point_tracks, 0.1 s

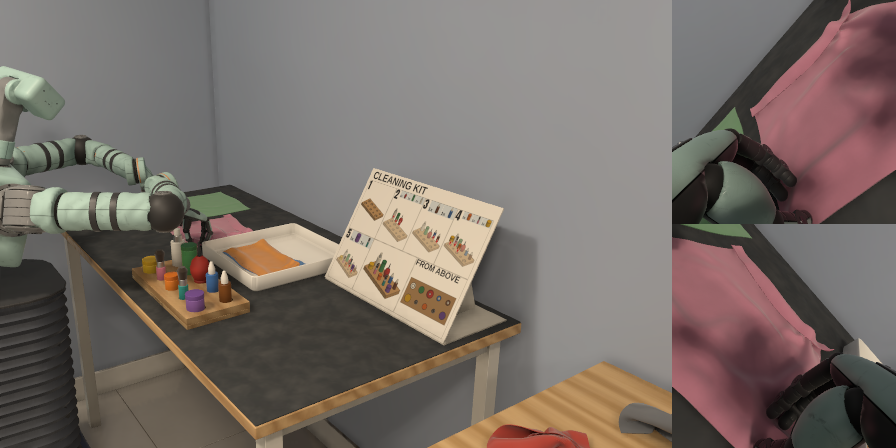R -391 51 1888, 0 95 32, 82 -18 54, 18, tips 12 20 104, 18 50 106, 3 51 106. L -498 -1 2043, 0 95 32, -82 18 -54, 20, tips 13 -24 104, 18 -58 105, 3 -55 106. Base. Camera 1461, 0 -95 -32
0: (194.3, 200.4, 1.850)
1: (191.0, 242.2, 1.878)
2: (203.3, 239.6, 1.899)
3: (0.012, 0.020, 0.104)
4: (0.018, 0.050, 0.106)
5: (0.003, 0.051, 0.106)
10: (169.9, 184.9, 2.005)
11: (166.6, 223.8, 2.032)
12: (179.1, 221.5, 2.054)
13: (0.013, -0.024, 0.104)
14: (0.018, -0.058, 0.105)
15: (0.003, -0.055, 0.106)
base: (0.000, 0.000, 0.000)

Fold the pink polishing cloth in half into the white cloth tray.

0: (194.1, 201.4, 1.850)
1: (193.5, 242.6, 1.883)
2: (200.1, 241.2, 1.894)
3: (0.014, 0.037, 0.100)
4: (0.017, 0.038, 0.102)
5: (0.003, 0.046, 0.104)
10: (170.0, 185.8, 2.006)
11: (166.8, 224.7, 2.033)
12: (178.5, 222.6, 2.053)
13: (0.013, -0.027, 0.105)
14: (0.018, -0.059, 0.105)
15: (0.004, -0.055, 0.104)
